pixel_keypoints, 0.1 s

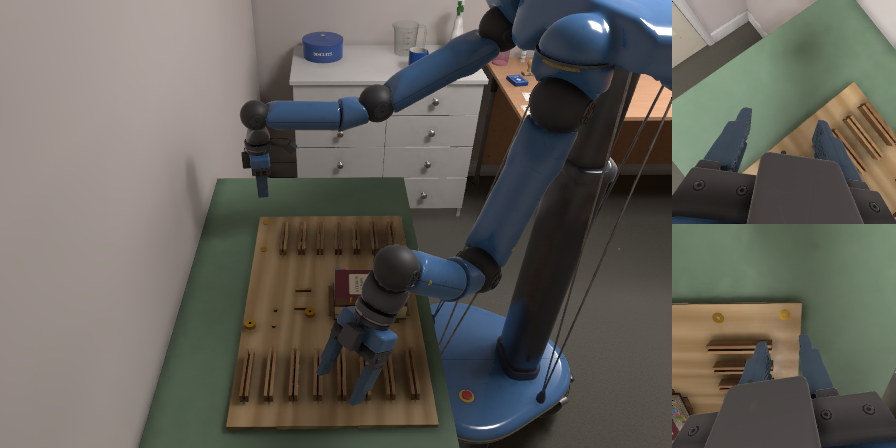R -204 -99 1476, 0 78 62, -19 -61 77, 34. L 8 269 903, -40 89 22, -68 -45 57, 70. Base. Camera 973, 0 -79 -62

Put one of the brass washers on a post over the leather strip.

R422399508427462508425446507 L533656513 B500500500
